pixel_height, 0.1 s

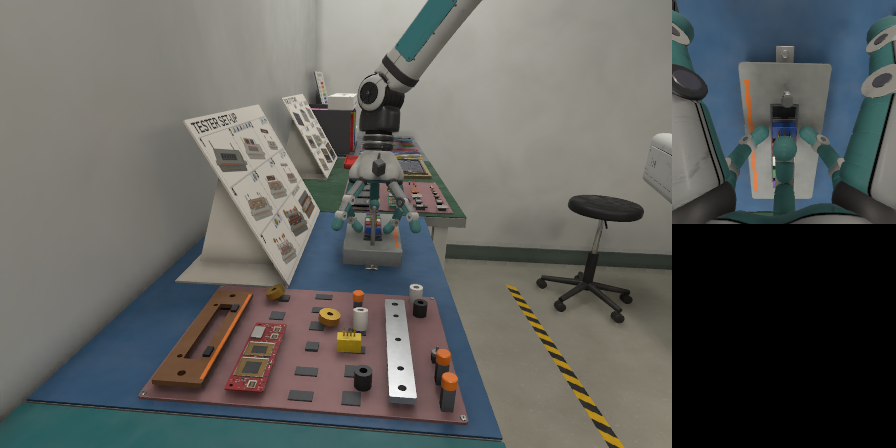R 79 276 793, -3 98 -18, -54 14 83, 96, tips 0 -119 127, 110 -36 130, 17 24 147, 13 -17 93, -27 -9 147. Camera 322, 1 32 95, 100 -2 0

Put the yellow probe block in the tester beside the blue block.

R372223051t500500500i502500499m500500500r500500500l500500500
